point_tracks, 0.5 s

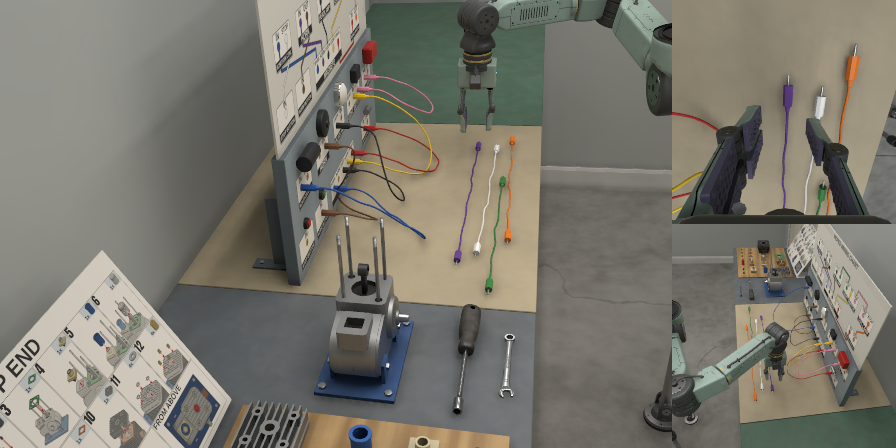R 327 -238 1768, 8 85 52, 97 4 -22, 44. Base. Camera 812, -8 -85 -52
0: (476.1, 71.9, 1.705)
1: (461.4, 120.8, 1.775)
2: (489.3, 121.2, 1.761)
base: (0.000, 0.000, 0.000)

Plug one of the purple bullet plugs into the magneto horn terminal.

0: (478.3, 72.7, 1.707)
1: (463.5, 121.6, 1.777)
2: (491.3, 122.2, 1.761)
